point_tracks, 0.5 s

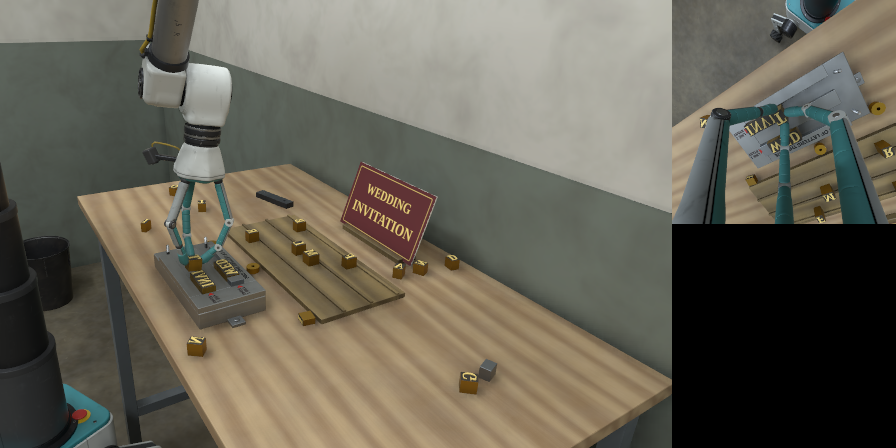R -254 56 990, -16 94 31, 47 -21 86, 16, tips 0 -18 200, 6 3 197, -15 10 200. Base. Camera 529, 3 -92 -40
0: (196.8, 190.0, 0.952)
1: (184.4, 257.4, 0.974)
2: (198.4, 252.1, 1.005)
3: (0.000, -0.018, 0.200)
4: (0.006, 0.003, 0.197)
5: (-0.015, 0.010, 0.200)
base: (0.000, 0.000, 0.000)

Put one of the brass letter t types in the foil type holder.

0: (198.3, 196.6, 0.958)
1: (189.2, 262.2, 0.987)
2: (197.2, 259.0, 1.005)
3: (0.000, -0.008, 0.197)
4: (0.005, 0.003, 0.197)
5: (-0.006, -0.001, 0.196)
